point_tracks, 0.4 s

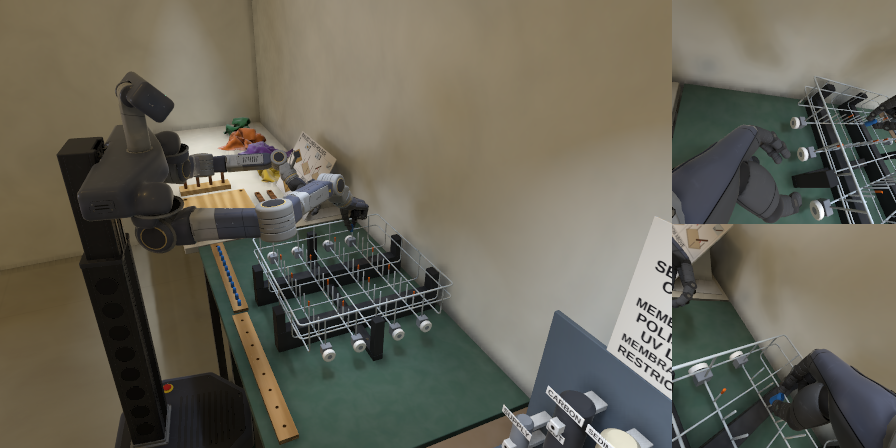R 53 4 1613, 5 85 53, 62 -44 64, 0, tips 15 37 124, 17 58 126, 7 45 63, -10 43 56, -22 42 51. L -109 -57 1812, 4 83 -55, -86 -25 -44, 46, tips 14 -16 124, 23 -77 125, 6 -78 125, -10 -40 66, -22 -39 59. Base. Camera 986, 0 -88 -48
0: (349.7, 192.9, 1.549)
1: (349.0, 225.7, 1.606)
2: (352.6, 223.0, 1.619)
3: (0.015, 0.037, 0.124)
4: (0.017, 0.058, 0.126)
5: (0.007, 0.045, 0.063)
6: (-0.010, 0.043, 0.056)
7: (-0.022, 0.042, 0.051)
10: (305.7, 182.9, 1.879)
11: (298.1, 205.6, 1.798)
12: (313.7, 210.2, 1.827)
13: (0.014, -0.016, 0.124)
14: (0.023, -0.077, 0.125)
15: (0.006, -0.078, 0.125)
16: (-0.010, -0.040, 0.066)
17: (-0.022, -0.039, 0.059)
base: (0.000, 0.000, 0.000)

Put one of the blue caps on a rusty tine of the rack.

0: (368.9, 202.8, 1.541)
1: (367.6, 235.4, 1.598)
2: (371.7, 233.0, 1.609)
3: (0.018, 0.047, 0.121)
4: (0.018, 0.048, 0.122)
7: (-0.021, 0.041, 0.051)
10: (305.7, 182.9, 1.879)
11: (298.1, 205.6, 1.798)
12: (313.7, 210.3, 1.827)
base: (0.000, 0.000, -0.001)
